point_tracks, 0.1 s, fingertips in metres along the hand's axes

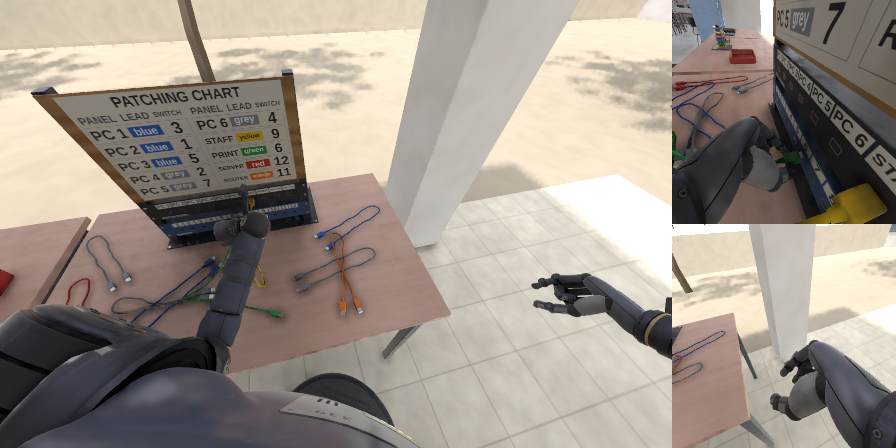R 443 153 485, -58 28 77, 45 -68 58, 17, tips 15 25 124, 15 69 126, 6 43 74, -10 40 66, -22 39 60. L -341 11 752, -15 1 99, 97 -18 15, 6, tips 15 -33 124, 16 -63 125, 6 -45 63, -10 -43 56, -22 -42 51. Base. Head 18 50. Camera 1461, 0 -64 -76
0: (627.2, 291.3, 0.393)
1: (540.4, 301.1, 0.475)
2: (539.0, 286.5, 0.496)
3 thumb: (0.015, 0.025, 0.124)
4 index: (0.015, 0.069, 0.126)
5 middle: (0.006, 0.043, 0.074)
6 ring: (-0.010, 0.040, 0.066)
7 little: (-0.022, 0.039, 0.060)
10: (221.1, 226.3, 0.634)
11: (237.5, 225.5, 0.754)
12: (229.6, 226.9, 0.750)
13 thumb: (0.015, -0.033, 0.124)
14 index: (0.016, -0.063, 0.125)
15 middle: (0.006, -0.045, 0.063)
16 ring: (-0.010, -0.043, 0.056)
17 little: (-0.022, -0.042, 0.051)
base: (0.000, 0.000, 0.000)
head: (0.318, 0.869)

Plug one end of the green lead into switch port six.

0: (628.3, 292.0, 0.392)
1: (541.0, 301.6, 0.473)
2: (539.6, 286.9, 0.495)
3 thumb: (0.015, 0.024, 0.124)
7 little: (-0.021, 0.039, 0.060)
10: (220.7, 230.1, 0.627)
11: (237.2, 228.4, 0.748)
12: (229.4, 229.8, 0.744)
13 thumb: (0.015, -0.034, 0.124)
14 index: (0.016, -0.062, 0.125)
16 ring: (-0.010, -0.044, 0.056)
17 little: (-0.021, -0.042, 0.051)
